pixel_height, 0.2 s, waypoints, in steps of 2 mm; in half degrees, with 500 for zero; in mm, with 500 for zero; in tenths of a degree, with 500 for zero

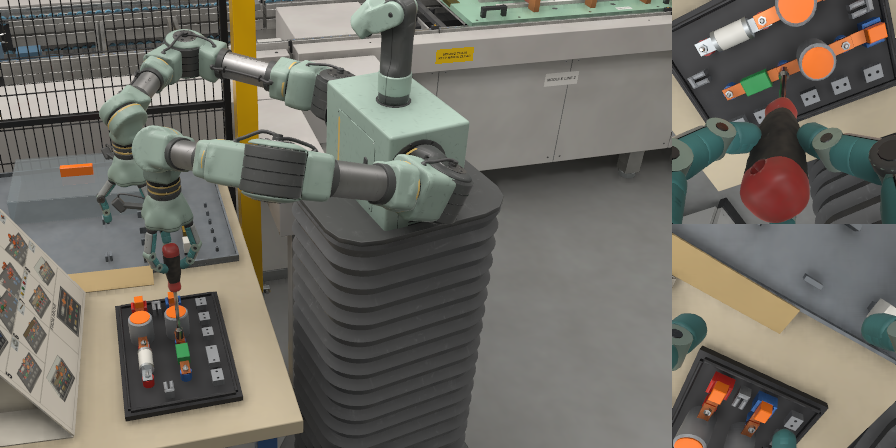R -411 998 1521, 0 100 0, 96 0 27, 104, tips 0 -60 147, 52 30 147, -52 30 147. L -286 933 1264, 0 100 0, -38 0 92, 25, tips 0 18 146, 18 -14 146, -18 -12 146. Base. Camera 2027, 1 56 83, 100 -3 0

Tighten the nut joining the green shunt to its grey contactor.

R135212514500500500501t500499500i501500500m500500500 L171259547500578500485t501488495i468513479m532509481 B500500500
